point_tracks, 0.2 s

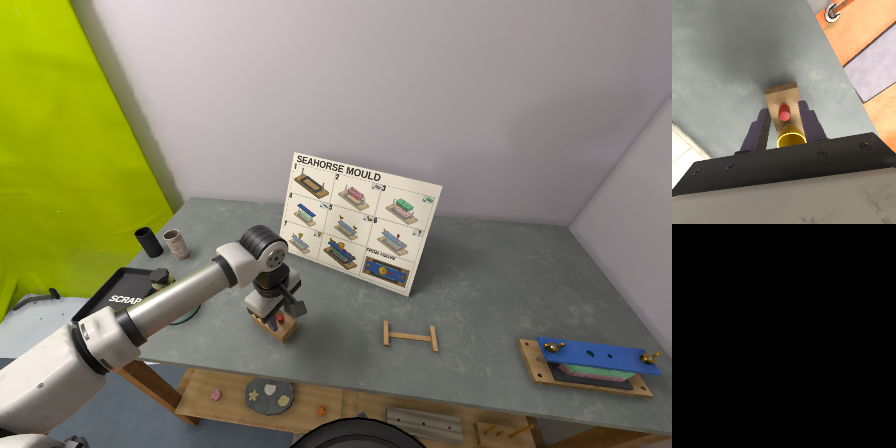R -125 211 606, 0 76 65, -56 54 -63, 40. Base. Camera 620, 0 -76 -66
0: (271.9, 283.9, 0.528)
1: (288.6, 306.4, 0.625)
2: (270.4, 326.5, 0.587)
base: (0.000, 0.000, 0.000)

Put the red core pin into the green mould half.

0: (272.0, 283.8, 0.528)
1: (282.8, 312.7, 0.612)
2: (276.8, 319.4, 0.600)
